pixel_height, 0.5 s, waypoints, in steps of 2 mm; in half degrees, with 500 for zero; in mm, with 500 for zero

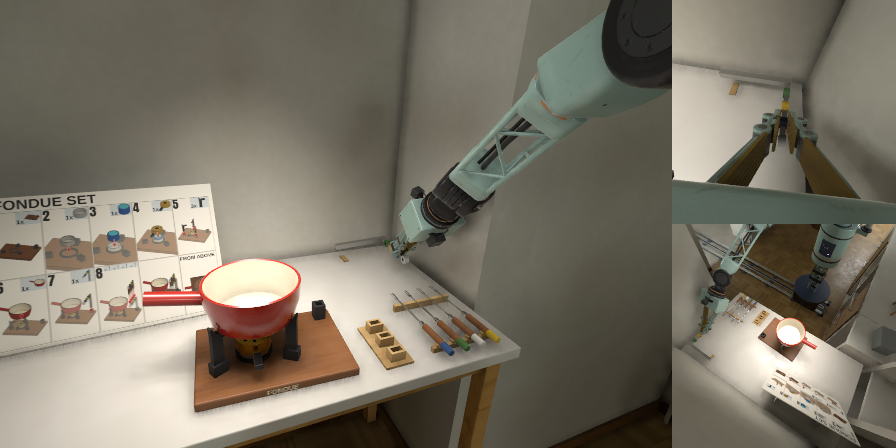R 197 416 956, -19 70 69, 94 -6 33, 13. Camera 1200, 1 34 94, 100 -3 0

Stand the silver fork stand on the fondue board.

R383231427515496475487
